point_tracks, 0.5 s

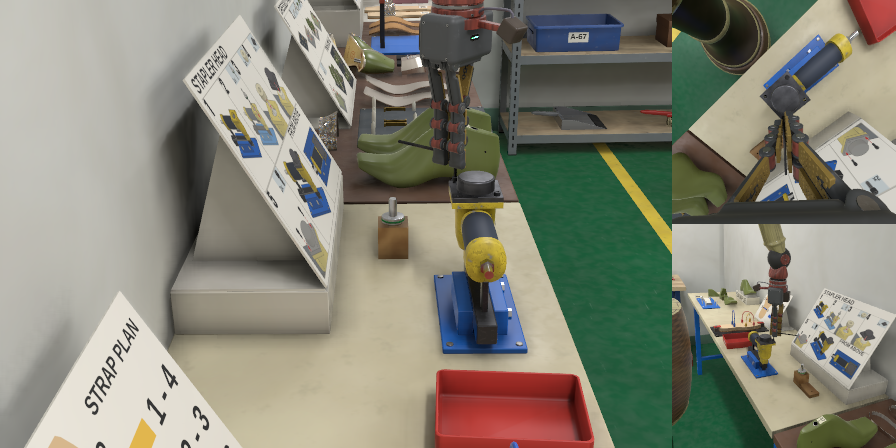R 151 -94 1153, 2 92 39, -65 30 -69, 3. Base. Camera 1355, -3 -92 -39
0: (454.9, 58.2, 1.107)
1: (456.8, 148.1, 1.161)
2: (446.7, 152.5, 1.145)
base: (0.000, 0.000, 0.000)

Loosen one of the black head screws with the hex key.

0: (455.3, 58.8, 1.101)
1: (448.0, 149.1, 1.156)
2: (457.1, 153.3, 1.140)
